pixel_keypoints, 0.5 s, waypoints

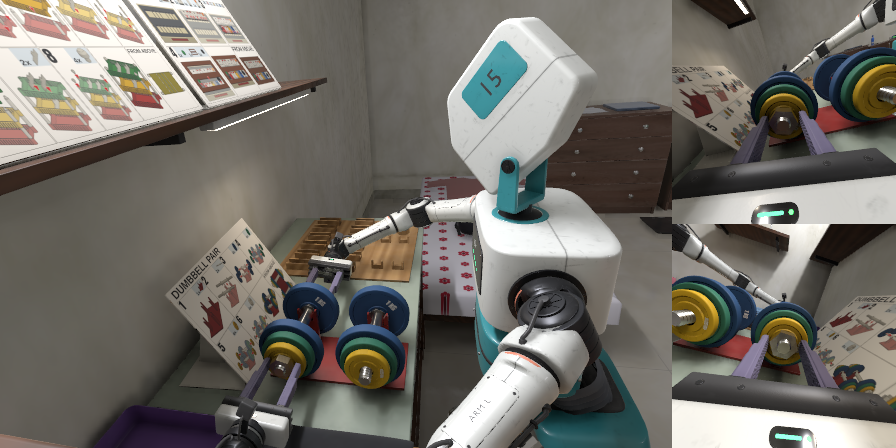R -50 192 1073, -23 40 -89, -97 -12 20, 57. L -116 306 824, 21 -32 92, 98 11 -18, 57. Base. Camera 695, -10 -91 -40

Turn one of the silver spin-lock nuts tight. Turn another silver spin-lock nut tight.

R492570499491608504472597494 L423778502457712501434714502 B500500500
